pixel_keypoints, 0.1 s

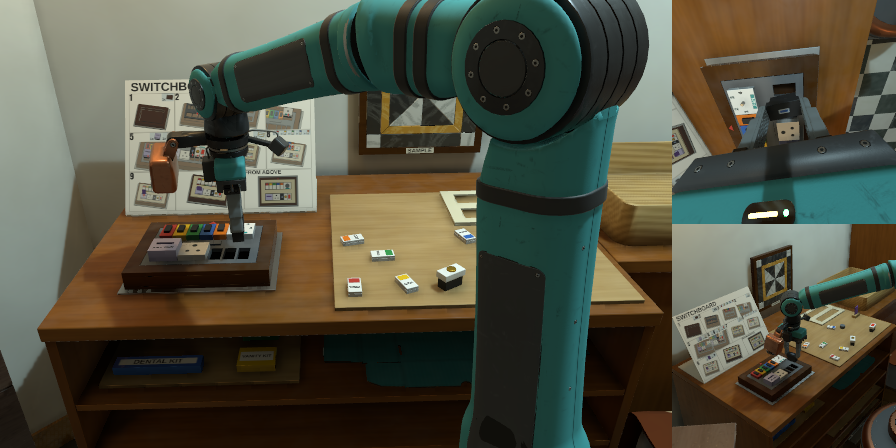R -173 -10 965, 2 89 45, 16 44 -88, 44. Camera 1318, -1 -89 -46

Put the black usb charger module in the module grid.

R370404503380491499375511508
